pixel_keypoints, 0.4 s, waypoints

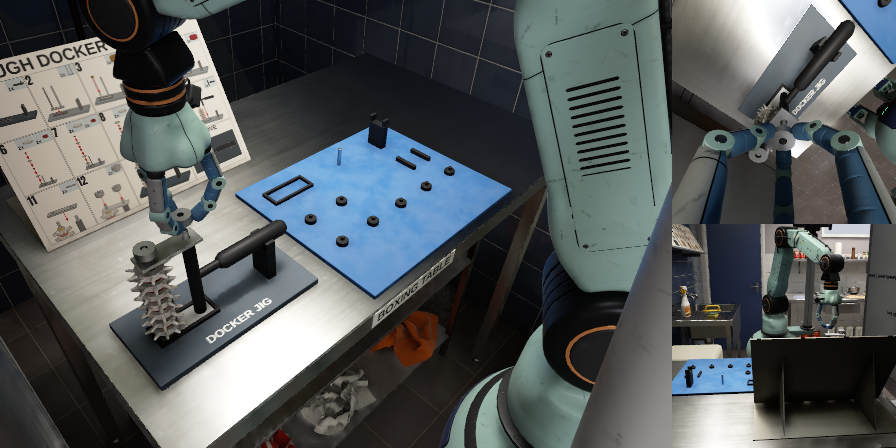R -190 -12 619, -4 76 65, 81 41 -43, 21, tips 0 -19 146, 16 9 145, -16 9 146. Base. Camera 598, 4 -76 -65

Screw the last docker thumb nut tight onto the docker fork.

R330368515340487508354500519t500508497i491494495m508494496 B500500500
